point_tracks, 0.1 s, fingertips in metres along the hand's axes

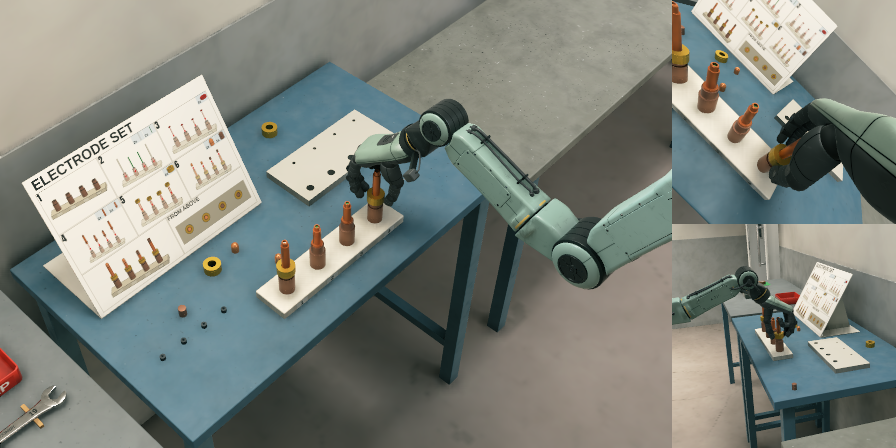R 80 -62 1835, 1 67 74, -86 -38 35, 41, tips 19 26 149, 30 86 150, 9 86 150, -13 49 79. Base. Camera 1402, 0 -68 -74
0: (376.0, 148.7, 1.746)
1: (387.7, 197.7, 1.824)
2: (361.4, 186.7, 1.845)
3 thumb: (0.019, 0.026, 0.149)
4 index: (0.030, 0.086, 0.150)
5 middle: (0.009, 0.086, 0.150)
6 ring: (-0.013, 0.049, 0.079)
base: (0.000, 0.000, 0.000)

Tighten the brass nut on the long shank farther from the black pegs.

0: (376.5, 148.4, 1.746)
1: (389.1, 194.9, 1.830)
2: (359.7, 189.6, 1.840)
